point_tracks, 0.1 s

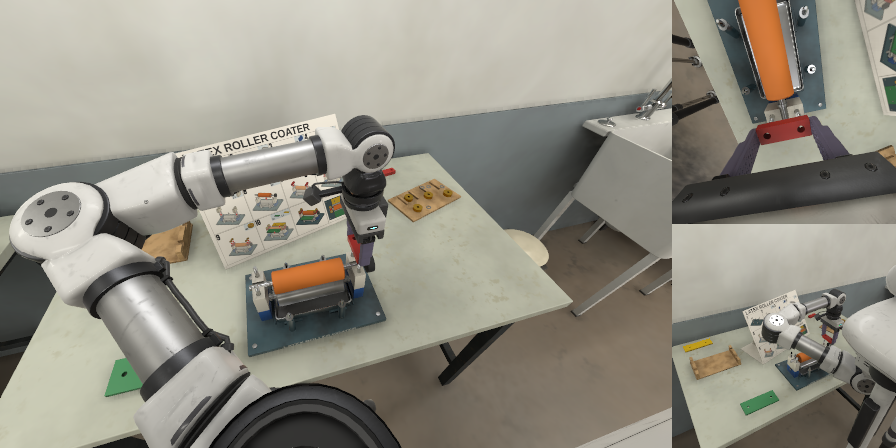R 45 44 544, 1 71 71, -26 -68 68, 67. Base. Head -15 45. Camera 580, 0 -71 -71
0: (360.7, 198.9, 0.459)
1: (364.3, 261.1, 0.514)
2: (350.6, 229.4, 0.574)
base: (0.000, 0.000, 0.000)
head: (-0.268, 0.788)

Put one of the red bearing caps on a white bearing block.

0: (360.5, 201.1, 0.463)
1: (363.1, 260.2, 0.522)
2: (351.3, 233.0, 0.573)
